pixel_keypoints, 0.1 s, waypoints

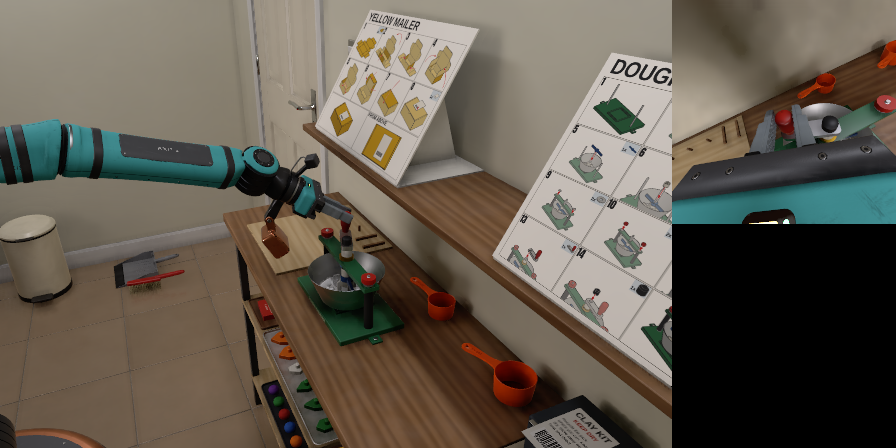R 22 -21 1207, 86 40 31, 11 44 -89, 23. Base. Camera 722, -2 -89 -45

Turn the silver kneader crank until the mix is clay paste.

R491470441539499442541511446 B500500500
